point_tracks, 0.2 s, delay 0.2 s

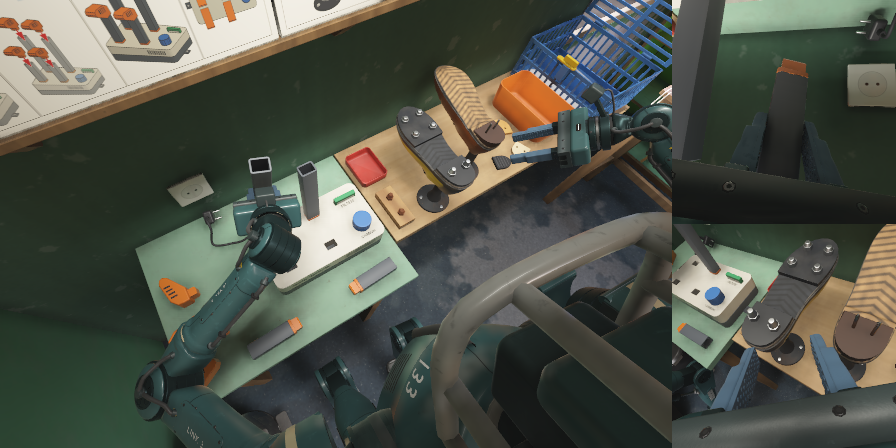R 392 -165 693, -76 5 65, 31 -85 42, 52. L -147 -62 647, -28 -47 84, -96 16 -23, 34. Base. Camera 797, 2 -43 -90
0: (587.7, 133.5, 0.615)
1: (515.9, 159.4, 0.678)
2: (518.1, 134.2, 0.709)
10: (268.1, 219.7, 0.546)
11: (248.3, 194.2, 0.641)
12: (275.5, 190.6, 0.653)
base: (0.000, 0.000, 0.000)

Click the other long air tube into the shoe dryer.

10: (273.8, 224.0, 0.575)
11: (255.9, 217.3, 0.681)
12: (273.2, 208.9, 0.690)
